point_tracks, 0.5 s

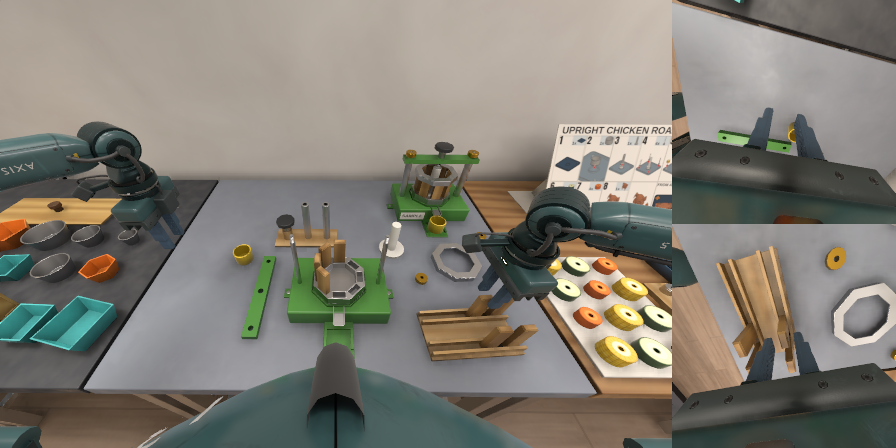R 304 139 474, 0 73 68, -5 -68 73, 28. L -355 28 522, 0 73 68, 1 -68 73, 31. Base. Head 0 43. Camera 527, 0 -73 -68
0: (521.7, 254.2, 0.393)
1: (495.8, 304.6, 0.457)
2: (483.3, 282.9, 0.492)
10: (140.7, 190.2, 0.440)
11: (177.1, 227.5, 0.540)
12: (165.2, 244.5, 0.503)
base: (0.000, 0.000, 0.000)
head: (-0.001, 0.750)

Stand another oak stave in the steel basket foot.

0: (515.7, 261.3, 0.405)
1: (491.2, 309.4, 0.469)
2: (479.4, 287.8, 0.504)
10: (140.8, 190.3, 0.440)
11: (177.2, 227.5, 0.541)
12: (165.3, 244.6, 0.503)
